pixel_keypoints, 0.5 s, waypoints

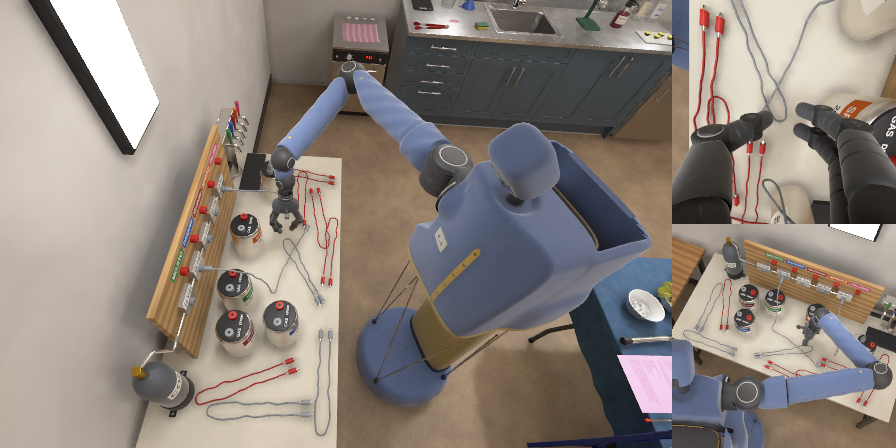R -221 14 1512, -10 69 72, -99 1 -15, 28, tips 0 -26 176, 15 24 178, -15 24 178. Base. Camera 1460, 6 -57 -82

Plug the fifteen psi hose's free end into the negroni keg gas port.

R472460591475490581466484592t500499501i500500500m500499500 B500500500
